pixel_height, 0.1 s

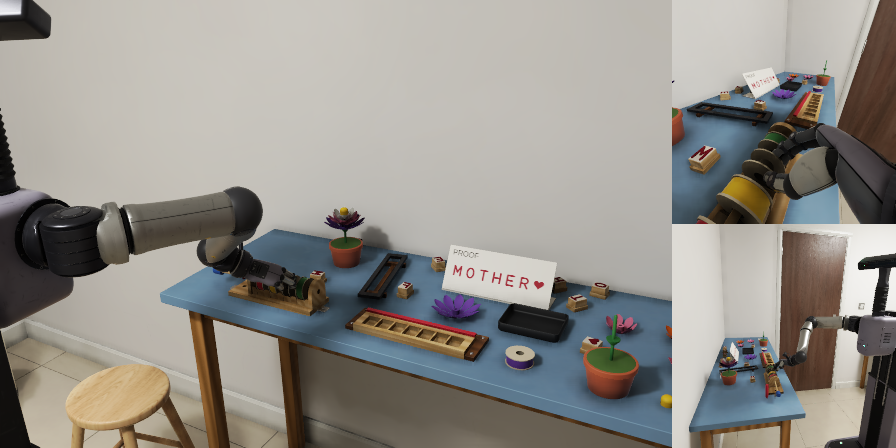R -154 675 1412, 37 71 60, 85 0 -52, 17, tips 13 24 104, 20 54 105, 6 54 105, -9 36 47. Base. Camera 740, -2 35 94, 100 5 0

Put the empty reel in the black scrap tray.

R283275084500500500485t501513496i499493498m500494498r500500500 B500500500
